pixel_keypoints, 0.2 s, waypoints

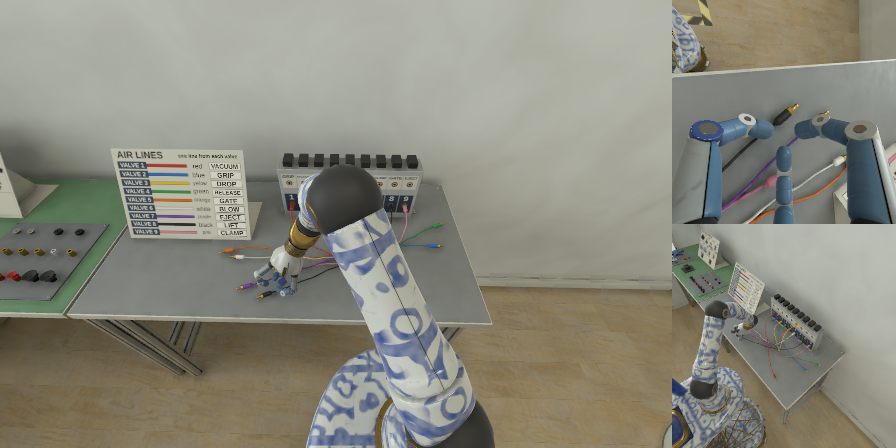R -183 175 785, -50 73 47, -73 -65 23, 27, tips 0 -21 132, 18 11 133, -19 11 132. Base. Head 0 48. Camera 1595, 0 -67 -74

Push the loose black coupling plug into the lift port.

R447558512437608511424588514t500500500i500500500m501499500 B500500500
